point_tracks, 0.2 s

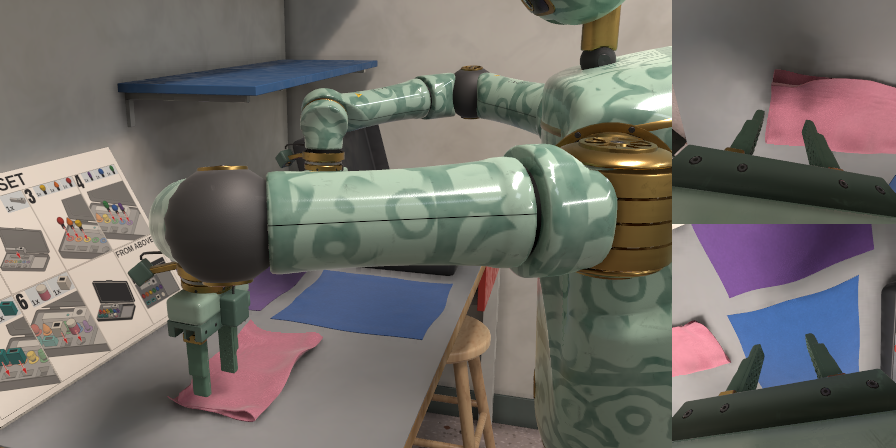R -24 27 1244, -2 98 20, 39 -18 90, 56. L -149 186 906, 2 95 31, 40 -29 87, 51. Base. Camera 469, -1 -96 -27
0: (322.2, 168.9, 1.220)
1: (311.3, 243.3, 1.210)
2: (329.7, 234.5, 1.279)
10: (207.5, 283.5, 0.870)
11: (229.9, 359.8, 0.938)
12: (198.8, 386.8, 0.875)
base: (0.000, 0.000, 0.000)

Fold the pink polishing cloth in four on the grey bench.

0: (325.4, 167.2, 1.232)
1: (316.6, 241.0, 1.220)
2: (331.4, 232.4, 1.291)
10: (210.0, 288.9, 0.871)
11: (230.8, 363.7, 0.941)
12: (204.4, 392.2, 0.877)
